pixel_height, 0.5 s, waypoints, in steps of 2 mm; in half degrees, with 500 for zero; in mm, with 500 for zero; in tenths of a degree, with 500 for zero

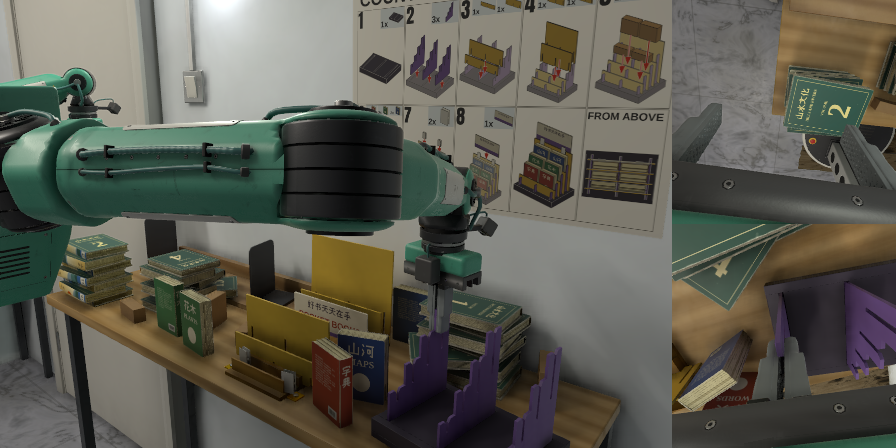R 158 351 790, -1 100 0, 67 1 -74, 3. L -637 186 1415, 1 100 1, 73 0 -69, 110. Base. Camera 1283, 0 24 97, 100 1 0

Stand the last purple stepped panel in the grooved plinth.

R438327462500500500497 L089165548 B500500500
